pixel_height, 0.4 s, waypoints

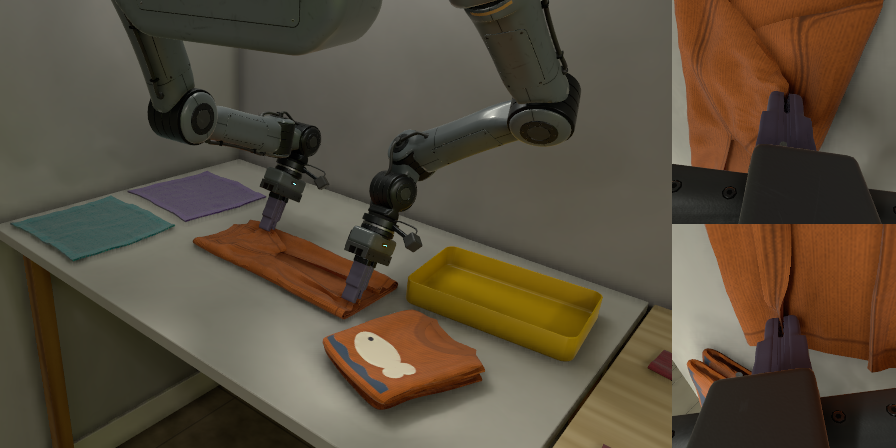R 66 587 1012, -31 87 -39, 55 50 67, 2. L -118 577 1285, -31 87 -39, 54 50 68, 3. Base. Camera 612, 2 40 92, 100 -6 0

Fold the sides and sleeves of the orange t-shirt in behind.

R352293025500500500498 L267224034500500500498 B500500500
